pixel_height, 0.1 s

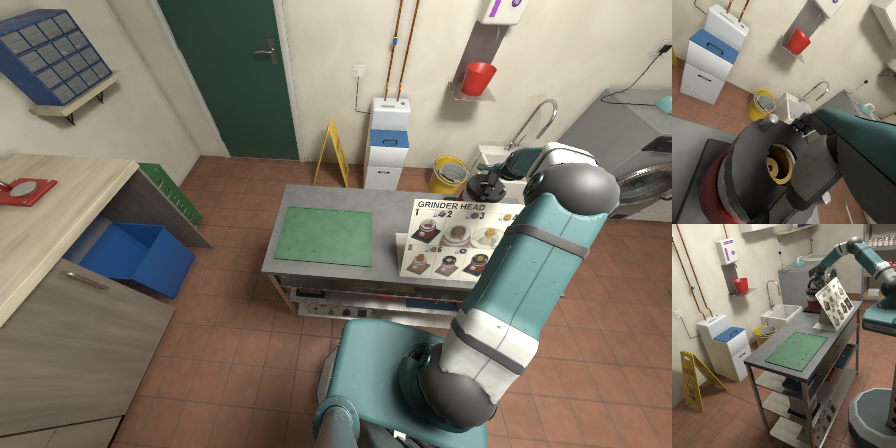R 569 619 597, 0 100 0, 54 0 84, 96, tips 16 -25 116, 22 117 117, 4 115 121. Base. Camera 796, 0 82 57, 100 0 0

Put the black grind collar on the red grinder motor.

R485187172500500500500t498506502i499486505m501489502 B500500500
